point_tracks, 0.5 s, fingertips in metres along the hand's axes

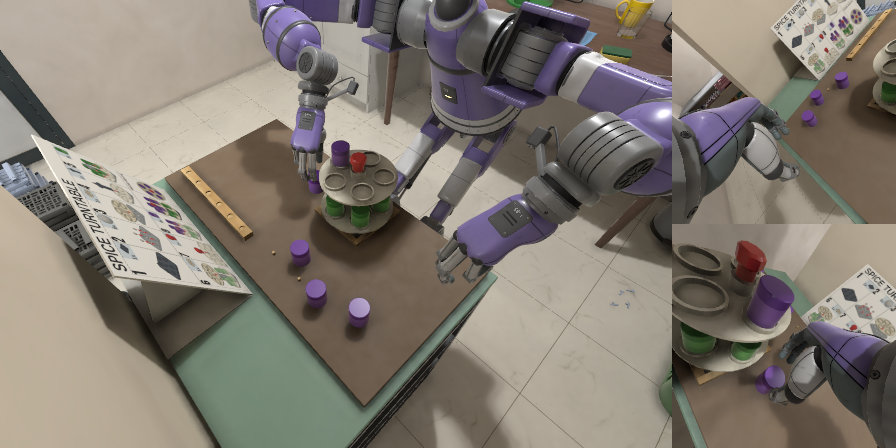R -51 -138 825, 3 62 79, -30 76 -58, 50, tips 15 14 125, 24 79 126, 6 79 125, -10 41 66. L 197 62 514, 2 62 79, 94 -29 20, 50, tips 15 -14 125, 24 -79 126, 7 -80 126, -10 -41 66. Base. Camera 652, -3 -62 -79
0: (309.6, 124.3, 0.731)
1: (318.6, 156.8, 0.846)
2: (309.0, 175.9, 0.805)
3 thumb: (0.015, 0.014, 0.125)
4 index: (0.024, 0.079, 0.126)
5 middle: (0.006, 0.079, 0.125)
6 ring: (-0.010, 0.041, 0.066)
10: (492.9, 213.4, 0.420)
11: (485.5, 257.2, 0.521)
12: (445.3, 271.6, 0.507)
13 thumb: (0.015, -0.014, 0.125)
14 index: (0.024, -0.079, 0.126)
15 middle: (0.007, -0.080, 0.126)
16 ring: (-0.010, -0.041, 0.066)
base: (0.000, 0.000, 0.000)

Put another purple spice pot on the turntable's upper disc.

0: (310.1, 131.7, 0.744)
1: (319.0, 162.6, 0.859)
2: (309.5, 181.8, 0.818)
4 index: (0.024, 0.080, 0.126)
6 ring: (-0.010, 0.041, 0.065)
10: (493.0, 213.5, 0.420)
11: (485.6, 257.2, 0.522)
12: (445.4, 271.7, 0.508)
14 index: (0.024, -0.080, 0.126)
